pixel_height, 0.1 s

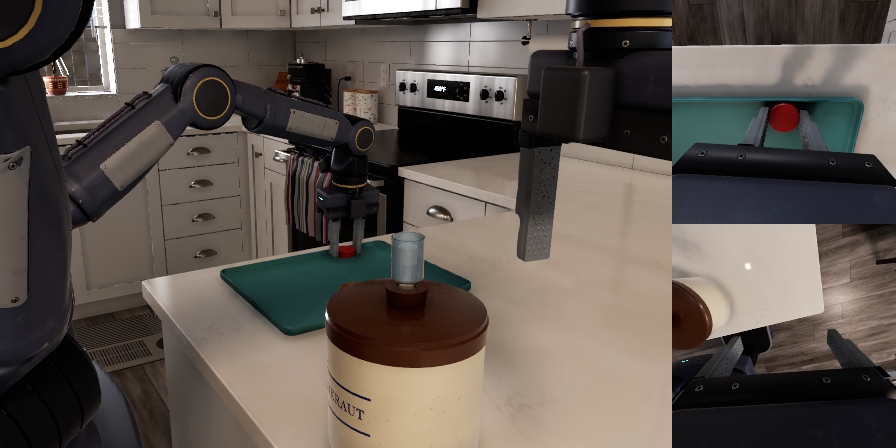R 152 125 332, -1 100 0, 37 0 -93, 110. L 17 381 1144, -5 100 8, 90 1 43, 38. Base. Camera 400, 0 28 96, 100 0 0

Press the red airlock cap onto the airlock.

R603270275 L345235046500505500462 B500500500
